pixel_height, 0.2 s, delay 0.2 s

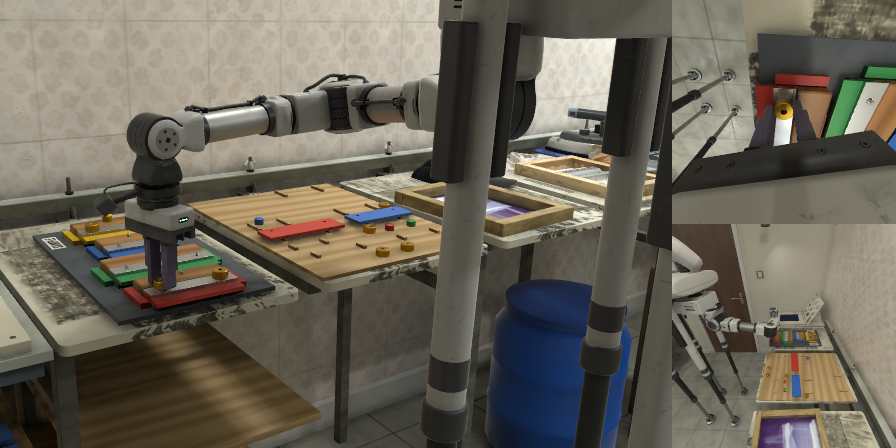R -261 428 1093, 0 100 0, -78 0 62, 25. Base. Camera 478, 1 29 96, 100 -3 0

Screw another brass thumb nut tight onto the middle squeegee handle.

R161277050500605500475 B500500500
